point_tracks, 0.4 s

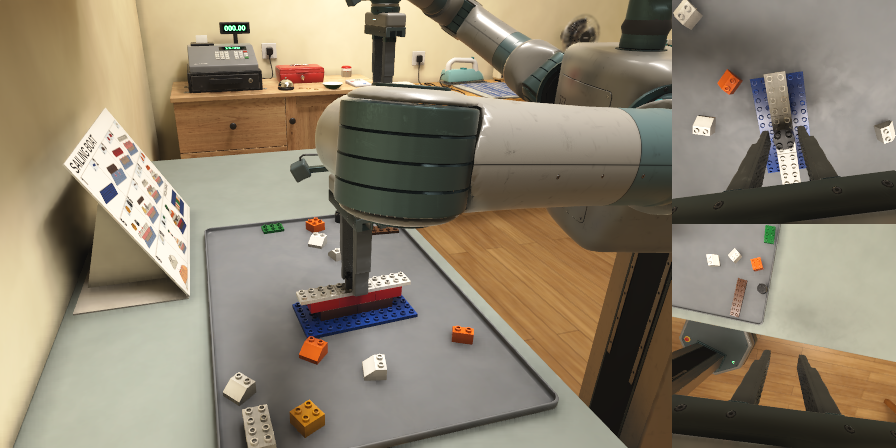R 109 -323 1173, 0 91 42, -32 -40 86, 43. L 30 91 811, 0 91 42, -32 -40 86, 43. Camera 1295, 0 -91 -42
0: (383.0, 33.4, 1.123)
1: (386.3, 89.5, 1.146)
2: (375.8, 85.2, 1.200)
10: (354.5, 211.5, 0.761)
11: (346.9, 269.0, 0.839)
12: (360.5, 288.1, 0.784)

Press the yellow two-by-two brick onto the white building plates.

0: (383.2, 33.1, 1.122)
1: (386.4, 89.2, 1.146)
2: (375.9, 84.9, 1.200)
10: (354.4, 205.6, 0.754)
11: (346.7, 264.2, 0.832)
12: (360.5, 283.1, 0.778)
